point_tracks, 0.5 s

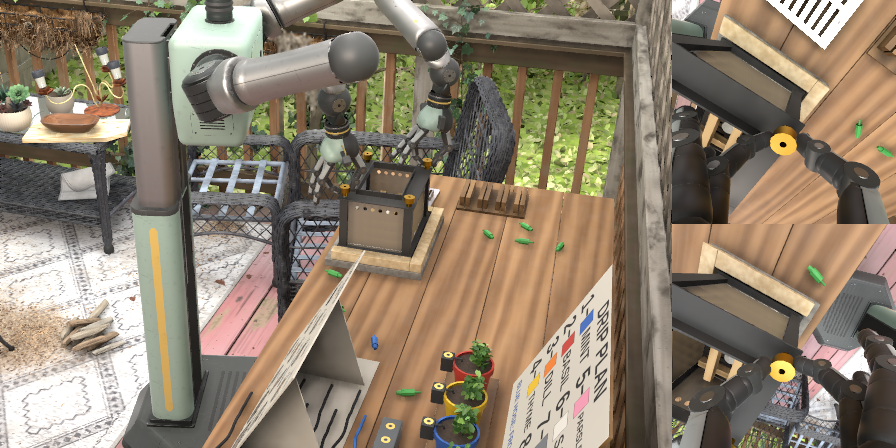R 20 -89 2102, 11 83 55, -96 23 -17, 18, tips 0 -20 145, 23 78 145, 0 16 144, -23 78 145. L 238 -166 2253, -14 91 38, 97 5 24, 18, tips 0 19 144, 23 -88 141, 0 -17 146, -23 -78 145. Base. Camera 1113, 2 -88 -47
0: (338.2, 142.5, 2.036)
1: (351.0, 184.4, 2.105)
2: (335.8, 188.0, 2.098)
3: (0.000, -0.020, 0.145)
4: (0.023, 0.078, 0.145)
5: (0.000, 0.016, 0.144)
6: (-0.023, 0.078, 0.145)
10: (435.3, 114.8, 2.208)
11: (433.5, 159.7, 2.258)
12: (419.7, 158.7, 2.249)
13: (0.000, 0.019, 0.144)
14: (0.023, -0.088, 0.141)
15: (0.000, -0.017, 0.146)
16: (-0.023, -0.078, 0.145)
base: (0.000, 0.000, 0.000)

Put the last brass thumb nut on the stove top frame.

0: (337.8, 141.9, 2.039)
1: (346.4, 186.9, 2.097)
2: (339.7, 183.9, 2.112)
3: (0.000, -0.003, 0.138)
5: (0.000, -0.004, 0.137)
6: (-0.023, 0.079, 0.145)
10: (435.2, 115.0, 2.208)
11: (429.5, 160.8, 2.246)
12: (423.4, 157.8, 2.262)
13: (0.000, 0.006, 0.139)
14: (0.023, -0.089, 0.141)
15: (0.000, 0.004, 0.137)
base: (0.000, 0.000, 0.001)
